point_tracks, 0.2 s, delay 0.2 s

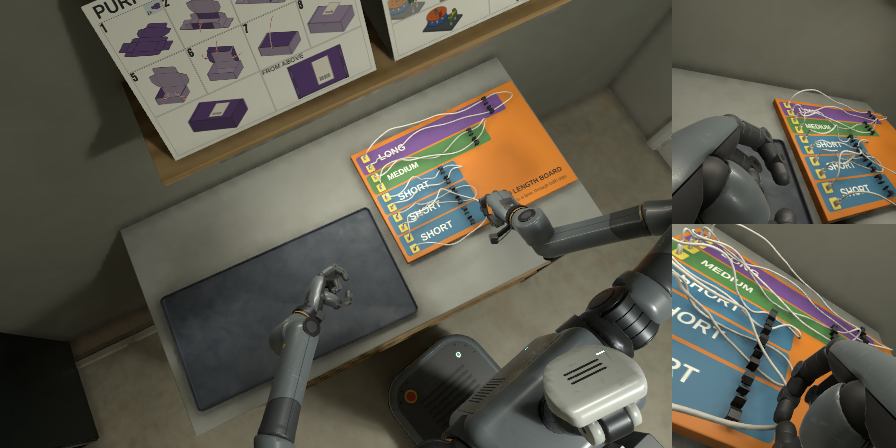R 426 -25 1490, -1 32 95, -28 -91 30, 0, tips 17 39 108, 24 51 110, 6 45 63, -14 42 56. L 33 153 1323, 86 -4 52, 32 82 -47, 9, tips 17 -28 107, 26 -64 109, 6 -43 74, -13 -41 66. Base. Camera 1508, -5 -29 -96
0: (500.4, 198.6, 1.376)
1: (488.5, 217.3, 1.487)
2: (485.9, 210.8, 1.493)
3: (0.017, 0.039, 0.108)
4: (0.024, 0.051, 0.110)
5: (0.006, 0.045, 0.063)
6: (-0.014, 0.042, 0.056)
10: (305.8, 289.4, 1.261)
11: (350.4, 289.7, 1.316)
12: (346.5, 279.4, 1.330)
13: (0.017, -0.028, 0.107)
14: (0.026, -0.064, 0.109)
15: (0.006, -0.043, 0.074)
16: (-0.013, -0.041, 0.066)
base: (0.000, 0.000, 0.000)

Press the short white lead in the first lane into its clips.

0: (500.5, 197.1, 1.382)
1: (489.1, 215.5, 1.493)
2: (486.9, 209.0, 1.499)
3: (0.019, 0.047, 0.104)
4: (0.023, 0.043, 0.104)
6: (-0.013, 0.043, 0.056)
10: (305.7, 289.5, 1.261)
11: (350.4, 289.8, 1.316)
12: (346.4, 279.4, 1.330)
15: (0.006, -0.044, 0.074)
